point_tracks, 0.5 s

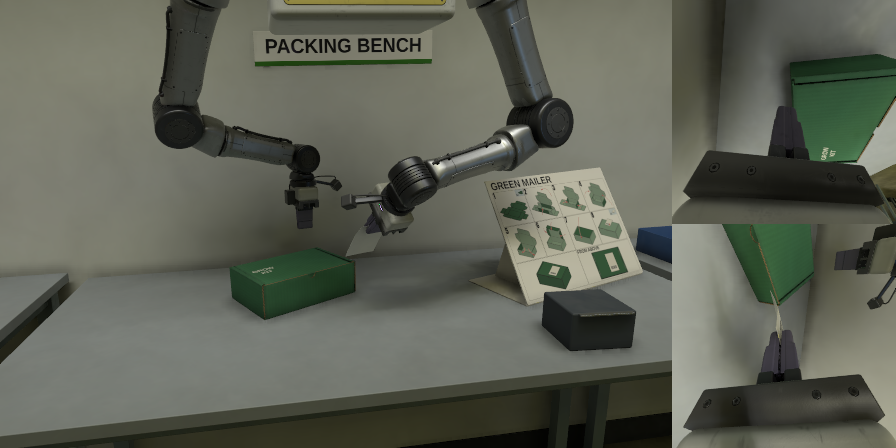R 84 5 1040, -35 48 80, -34 -86 37, 0. L -83 -1 1279, 3 97 24, 35 21 -91, 0. Base. Camera 1245, -3 -97 -24
0: (398.8, 195.9, 0.943)
1: (375.4, 229.3, 1.036)
2: (372.0, 221.1, 1.044)
10: (301.9, 177.8, 1.251)
11: (304.9, 223.4, 1.270)
12: (302.7, 221.8, 1.288)
base: (0.000, 0.000, 0.000)

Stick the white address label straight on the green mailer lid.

0: (349.5, 196.5, 1.008)
1: (328.0, 228.4, 1.096)
2: (324.5, 220.5, 1.103)
10: (301.9, 177.9, 1.251)
11: (304.9, 223.5, 1.270)
12: (302.7, 221.9, 1.288)
